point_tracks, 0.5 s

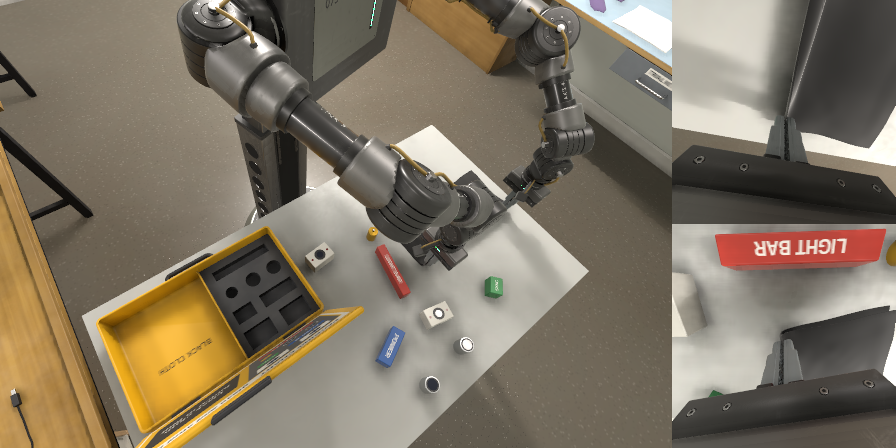R 259 99 924, -9 46 88, -58 -74 33, 3. L 530 -63 1039, -10 47 88, -58 -74 33, 3. Camera 875, 9 -47 -88
0: (445.9, 240.9, 0.818)
1: (432.1, 262.4, 0.920)
2: (426.6, 256.0, 0.927)
10: (530.5, 180.0, 0.933)
11: (504.1, 199.9, 1.043)
12: (509.6, 205.2, 1.035)

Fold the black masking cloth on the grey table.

0: (450.6, 253.4, 0.827)
1: (436.9, 273.8, 0.929)
2: (431.0, 266.9, 0.937)
10: (533.5, 191.7, 0.942)
11: (507.1, 210.0, 1.052)
12: (513.2, 215.9, 1.043)
